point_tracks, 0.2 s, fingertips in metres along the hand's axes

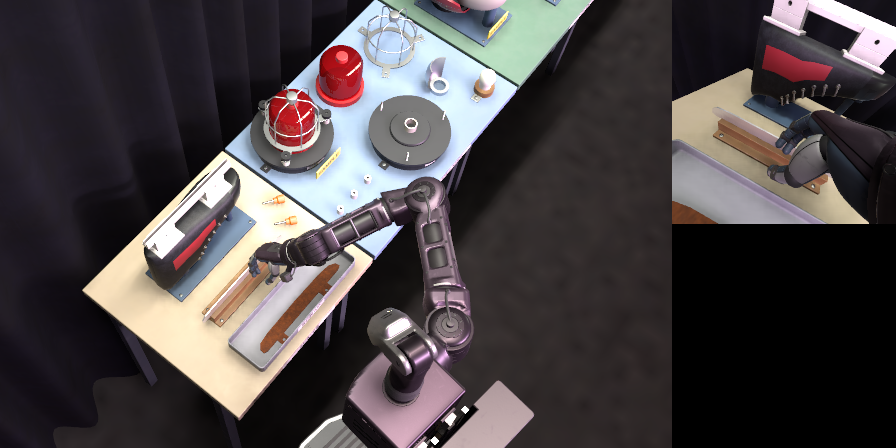R -172 122 1977, -23 68 70, -79 -54 27, 23, tips 13 22 105, 20 57 105, 5 57 106, -8 34 56, -18 33 50. Base. Camera 1922, 4 -45 -89
0: (270.4, 241.3, 1.893)
1: (268.6, 280.5, 1.971)
2: (254.4, 270.2, 1.983)
3 thumb: (0.013, 0.022, 0.105)
4 index: (0.020, 0.057, 0.105)
5 middle: (0.005, 0.057, 0.106)
6 ring: (-0.008, 0.034, 0.056)
7 little: (-0.018, 0.033, 0.050)
base: (0.000, 0.000, 0.000)

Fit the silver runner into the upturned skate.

0: (258.9, 235.6, 1.898)
1: (254.0, 272.8, 1.980)
2: (239.9, 261.9, 1.988)
4 index: (0.020, 0.058, 0.105)
6 ring: (-0.009, 0.034, 0.055)
7 little: (-0.018, 0.033, 0.049)
